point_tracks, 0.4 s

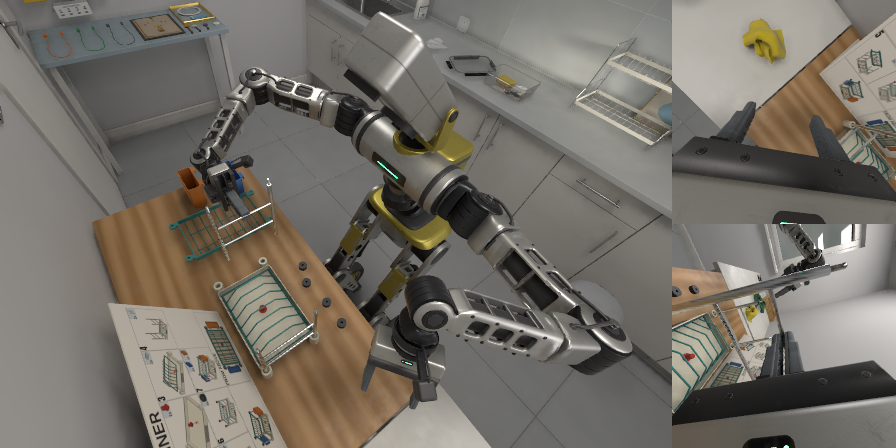R -213 -25 716, 60 66 -45, 7 -60 -80, 5. L 94 292 542, -19 86 47, -95 -28 14, 76. Base. Camera 852, 7 -60 -79
0: (220.0, 181.0, 0.770)
1: (243.7, 215.4, 0.726)
2: (241.9, 208.7, 0.706)
10: (409.4, 343.6, 0.485)
11: (362.4, 380.3, 0.548)
12: (415.8, 399.9, 0.535)
base: (0.000, 0.000, 0.000)

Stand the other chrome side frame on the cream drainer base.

0: (212.2, 202.3, 0.813)
1: (233.8, 235.6, 0.767)
2: (232.2, 230.9, 0.751)
10: (409.5, 343.6, 0.485)
11: (362.4, 380.3, 0.548)
12: (415.8, 400.0, 0.535)
